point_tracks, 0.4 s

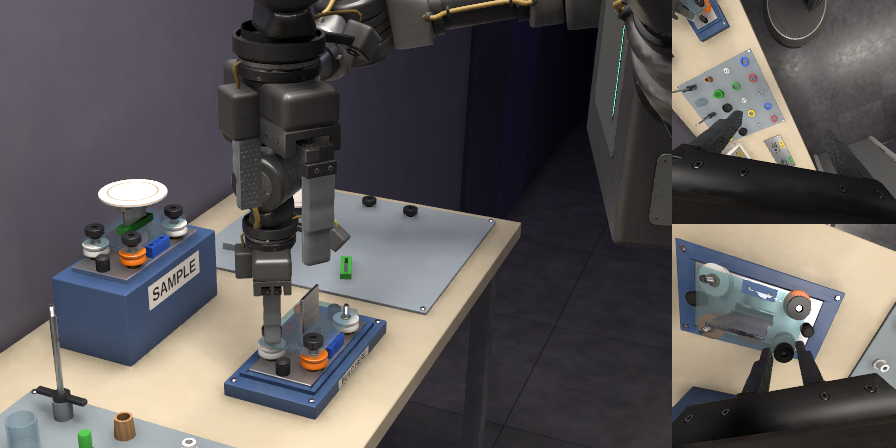R -83 132 1321, -1 91 41, 9 41 -91, 32. L -44 -4 816, -1 91 41, 49 36 -79, 110. Camera 728, 1 -91 -41
0: (269.7, 241.1, 1.272)
1: (270.4, 315.0, 1.344)
2: (271.7, 335.2, 1.297)
10: (278.1, 72.6, 0.767)
11: (318.1, 249.3, 0.765)
12: (246.0, 190.8, 0.868)

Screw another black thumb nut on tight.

0: (274.8, 198.1, 1.264)
1: (274.7, 273.3, 1.341)
2: (276.9, 295.3, 1.285)
10: (278.2, 72.4, 0.767)
11: (318.1, 249.0, 0.765)
12: (246.1, 190.5, 0.868)
